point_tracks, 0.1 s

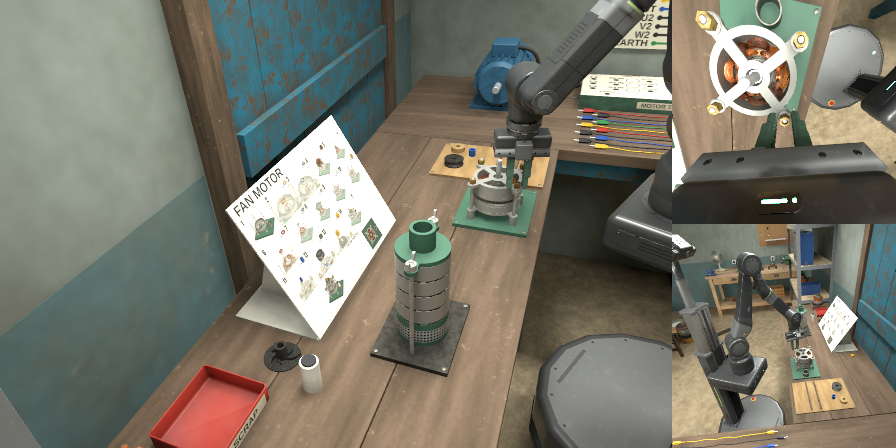R 401 -92 1158, 9 82 56, 98 1 -18, 21. Base. Camera 726, -9 -83 -56
0: (521.8, 131.3, 1.091)
1: (506.4, 181.2, 1.162)
2: (525.6, 181.2, 1.154)
base: (0.000, 0.000, 0.000)

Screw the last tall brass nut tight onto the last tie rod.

0: (521.9, 131.7, 1.090)
1: (508.1, 183.8, 1.153)
2: (524.0, 179.4, 1.162)
